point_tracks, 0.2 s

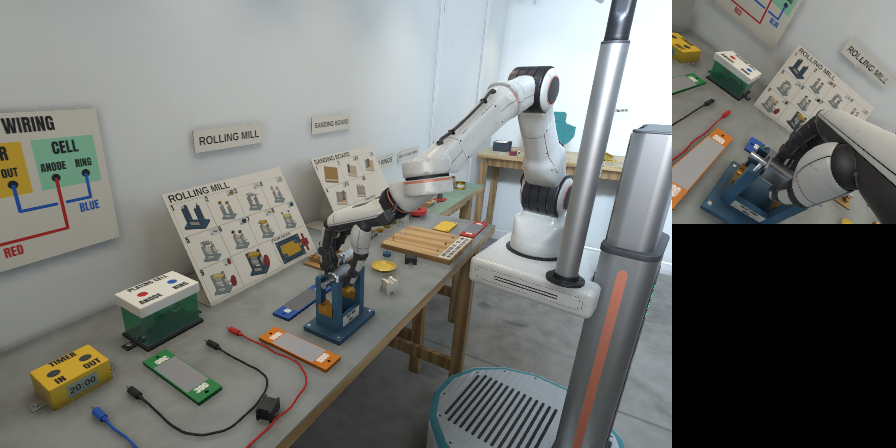R 14 107 887, -12 90 41, -81 -33 48, 29, tips 20 44 180, 32 95 181, 5 95 181, -17 115 173, -38 129 154. Base. Camera 527, 0 -94 -33
0: (348.8, 222.5, 0.838)
1: (350.4, 276.0, 0.876)
2: (332.2, 267.3, 0.899)
3: (0.020, 0.044, 0.180)
4: (0.032, 0.095, 0.181)
5: (0.005, 0.095, 0.181)
6: (-0.017, 0.115, 0.173)
7: (-0.038, 0.129, 0.154)
base: (0.000, 0.000, 0.000)

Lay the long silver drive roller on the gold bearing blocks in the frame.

0: (348.5, 232.2, 0.845)
1: (347.3, 283.5, 0.886)
2: (334.7, 277.3, 0.903)
3: (0.024, 0.080, 0.169)
4: (0.030, 0.079, 0.177)
5: (0.006, 0.079, 0.176)
7: (-0.037, 0.129, 0.154)
